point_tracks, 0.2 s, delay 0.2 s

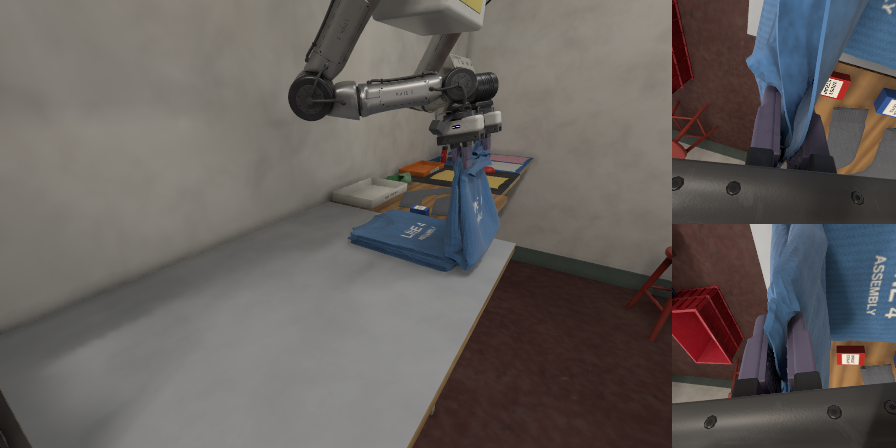R 300 -144 795, 17 96 24, -80 -1 60, 9. L 415 -203 948, 17 96 24, -80 -1 60, 9. Base. Camera 1232, 0 -93 -37
0: (457.5, 110.0, 0.767)
1: (468.0, 161.8, 0.787)
2: (455.4, 163.1, 0.804)
10: (479.1, 107.0, 0.919)
11: (476.3, 151.7, 0.957)
12: (487.3, 150.5, 0.940)
base: (0.000, 0.000, 0.000)

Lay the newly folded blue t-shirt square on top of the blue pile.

0: (439.0, 123.4, 0.798)
1: (448.8, 172.9, 0.820)
2: (438.5, 173.7, 0.835)
10: (463.3, 118.4, 0.951)
11: (461.8, 161.1, 0.988)
12: (471.0, 160.3, 0.973)
